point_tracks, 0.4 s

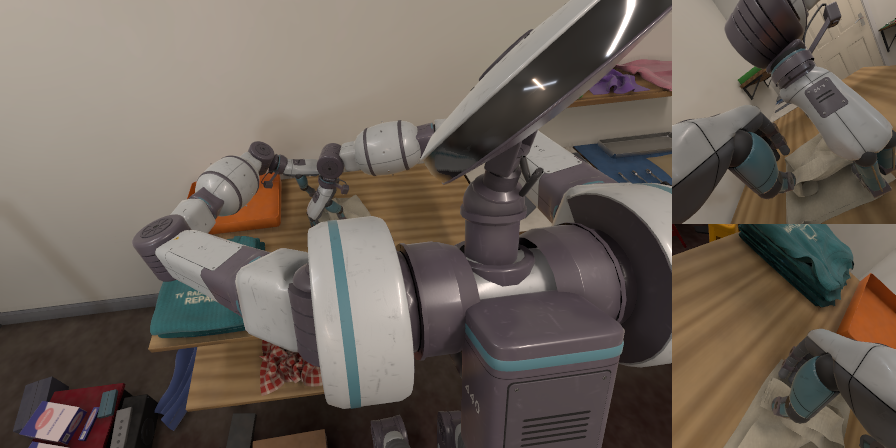R -5 6 1185, 46 56 69, -86 47 20, 34, tips 22 31 153, 30 85 155, 6 86 154. L -44 -118 1220, 43 58 69, -88 45 18, 31, tips 21 -32 153, 30 -83 155, 6 -83 155. Base. Camera 1660, -6 -71 -71
0: (316.2, 203.8, 1.102)
1: (340.5, 220.9, 1.179)
2: (326.9, 228.3, 1.190)
3: (0.022, 0.031, 0.153)
4: (0.030, 0.085, 0.155)
5: (0.006, 0.086, 0.154)
10: (305.7, 166.1, 1.137)
11: (316.2, 192.9, 1.224)
12: (328.7, 186.3, 1.216)
13: (0.021, -0.032, 0.153)
14: (0.030, -0.083, 0.155)
15: (0.006, -0.083, 0.155)
base: (0.000, 0.000, 0.000)

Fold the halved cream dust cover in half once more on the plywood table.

0: (315.5, 198.2, 1.086)
1: (338.4, 217.1, 1.166)
2: (324.3, 224.1, 1.174)
3: (0.022, 0.030, 0.154)
10: (307.5, 164.4, 1.138)
11: (315.0, 192.4, 1.227)
12: (330.1, 184.9, 1.219)
13: (0.021, -0.028, 0.153)
14: (0.030, -0.088, 0.155)
15: (0.006, -0.088, 0.155)
